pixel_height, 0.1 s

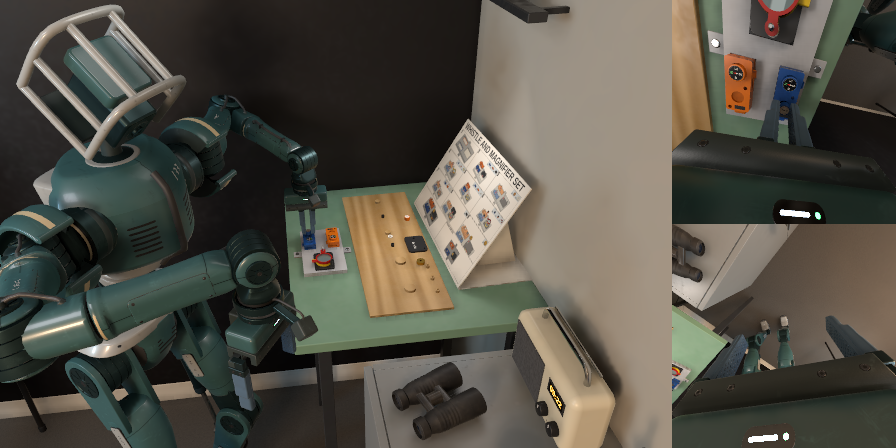R -127 644 609, 0 100 0, -43 0 -90, 110. L -112 855 1329, 0 100 0, -99 0 -11, 13. Base. Camera 904, -2 54 84, 100 4 0

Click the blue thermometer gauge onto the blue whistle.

L307228046500499500487 B500500500
